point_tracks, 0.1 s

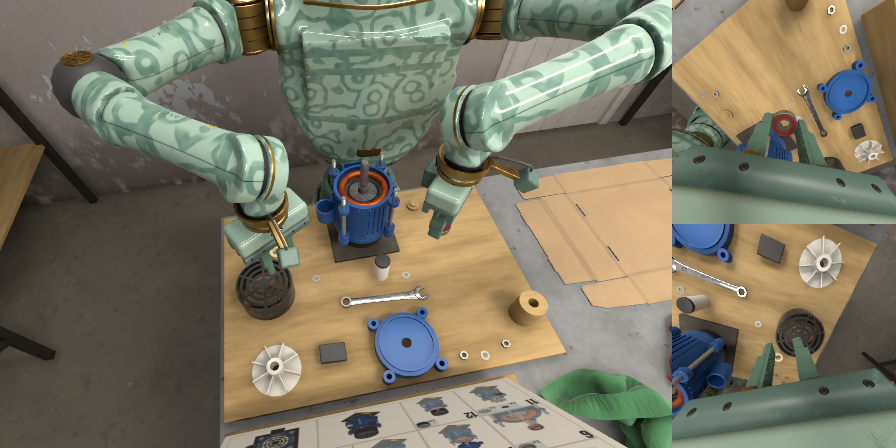R -94 58 581, 2 59 81, -75 54 -37, 27. L 175 -3 592, 2 59 81, -56 68 -48, 33. Base. Camera 1483, -2 -59 -81
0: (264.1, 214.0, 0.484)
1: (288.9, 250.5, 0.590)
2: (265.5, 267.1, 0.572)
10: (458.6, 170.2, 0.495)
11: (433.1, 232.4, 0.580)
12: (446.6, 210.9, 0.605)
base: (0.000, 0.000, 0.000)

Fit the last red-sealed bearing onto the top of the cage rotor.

0: (264.1, 214.0, 0.484)
1: (288.9, 250.5, 0.590)
2: (265.5, 267.0, 0.572)
10: (432.9, 136.0, 0.485)
11: (415.2, 197.5, 0.577)
12: (420.7, 189.8, 0.587)
